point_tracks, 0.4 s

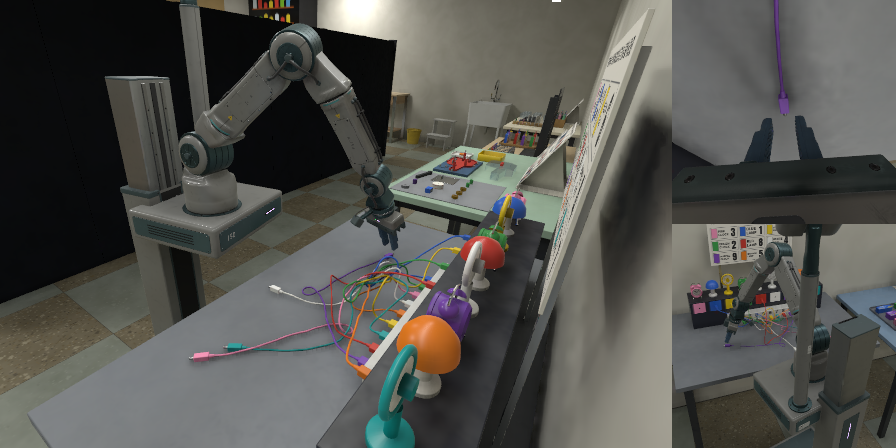R 160 57 1026, 25 76 60, -62 -35 70, 26. Camera 526, 4 -91 -42
0: (382.0, 210.9, 0.953)
1: (394.7, 245.4, 1.009)
2: (383.4, 239.3, 1.042)

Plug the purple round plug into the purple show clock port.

0: (380.7, 222.1, 0.966)
1: (393.1, 255.4, 1.023)
2: (382.0, 249.1, 1.055)
